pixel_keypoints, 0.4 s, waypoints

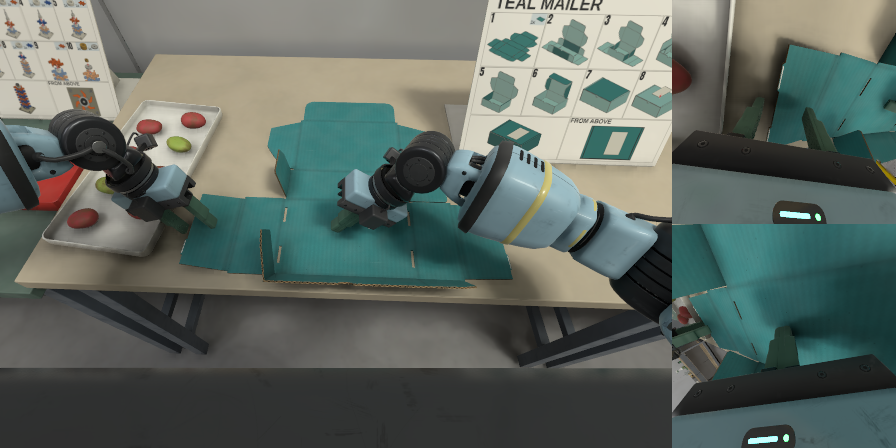R 4 1 592, -58 42 69, 81 32 49, 0. L -256 -1 582, 34 53 78, 94 -15 -30, 54. Base. Camera 1293, 0 -54 -84

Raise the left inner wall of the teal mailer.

R542460519495503515506509519 L304422465382476446354492466 B500500500
